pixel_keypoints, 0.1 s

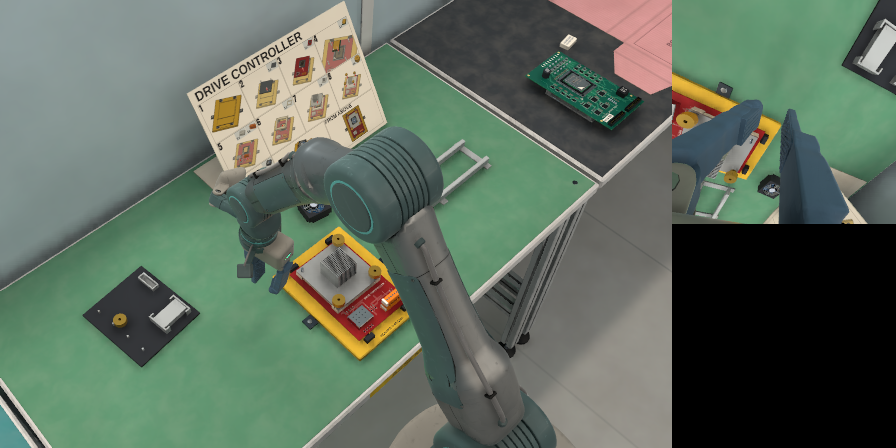R -140 95 1402, -6 55 83, -84 -49 26, 28. Base. Camera 1273, 1 -60 -80

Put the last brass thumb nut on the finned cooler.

R393531498408590500383580494
